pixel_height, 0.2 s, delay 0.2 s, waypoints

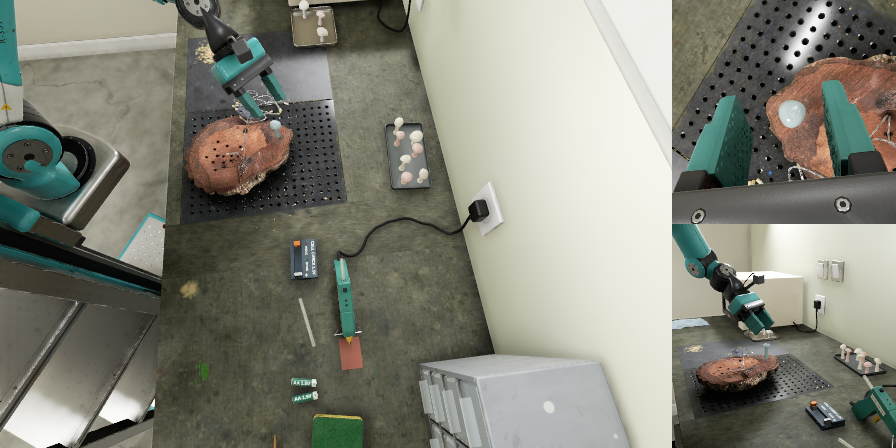R -135 539 450, 52 69 -50, -69 -1 -72, 48. Camera 685, 0 94 34, 100 0 0

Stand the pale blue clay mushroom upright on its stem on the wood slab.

R253081182500501499500
